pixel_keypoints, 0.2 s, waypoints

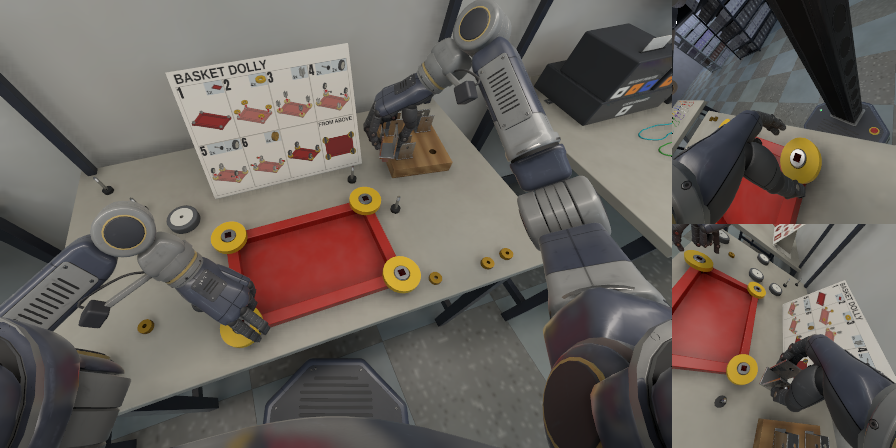R 111 -177 600, 1 54 84, -100 -5 4, 28, tips 15 25 124, 24 67 125, 7 67 125, -10 43 56, -22 41 51. L -182 172 505, 0 55 83, -90 -37 24, 89, tips 15 5 124, 24 -99 126, 7 -99 126, -10 -40 66, -21 -39 59. Base. Head 0 57. Camera 599, 0 -54 -84

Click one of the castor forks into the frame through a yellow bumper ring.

R540341535541407534526411525t502517496i499492498m499492497r500500500l501499501 L375607501377621500423660503t500500500i500500500m500500500r500500500l500500500 B500500500 E501497
